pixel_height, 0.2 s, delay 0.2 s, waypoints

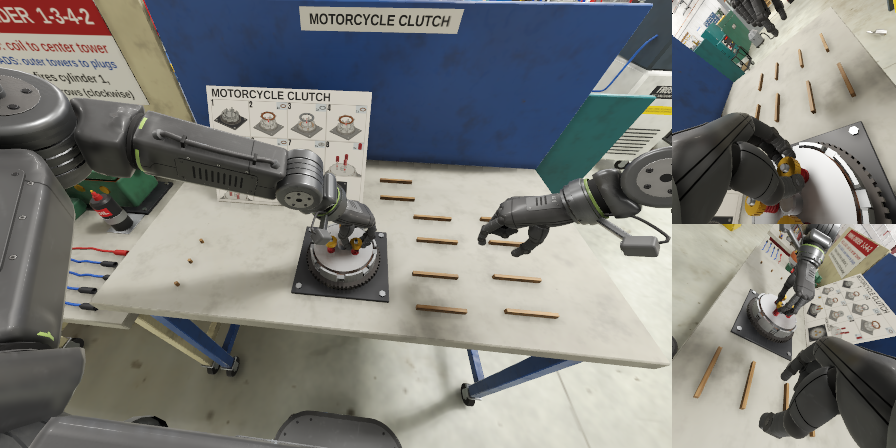R 287 357 265, 0 100 0, -90 -1 44, 27, tips 13 12 105, 12 66 105, 5 37 62, -8 34 55, -18 33 50. L 39 413 315, -2 100 0, -95 -2 -33, 16, tips 16 -26 104, 20 -54 105, 5 -55 105, -8 -34 54, -18 -33 49. Base. Camera 509, 0 75 66, 100 0 0

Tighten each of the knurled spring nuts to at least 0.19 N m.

R498245152500501500501t500500500i500500500m500500499r501500500l500499500 L355241097500577498485t498473488i497517494m500515494r500500497l501500498 B500500500
